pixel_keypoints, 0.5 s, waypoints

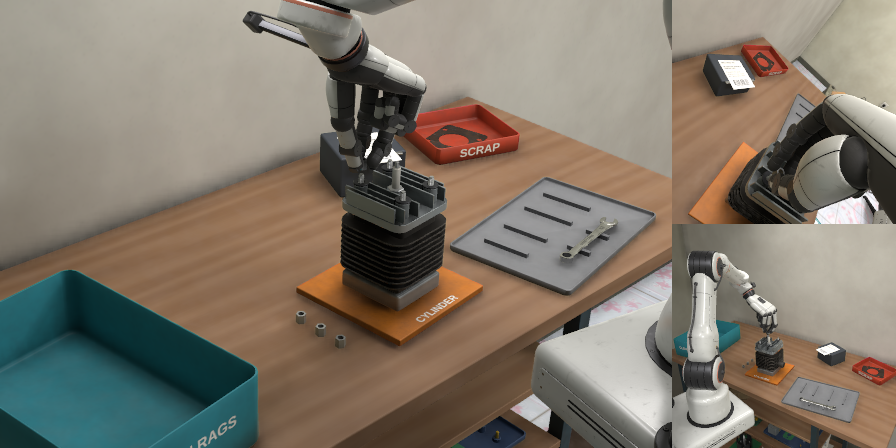R 34 -95 1552, -3 87 49, 60 -37 71, 1, tips 21 56 176, 34 77 178, 8 79 178, -15 61 79, -31 60 72. Base. Camera 904, 2 -87 -49

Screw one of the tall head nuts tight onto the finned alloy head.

R526282501519406502526400500t501508497i499496498m500496498r500500500l501499501 B500500500
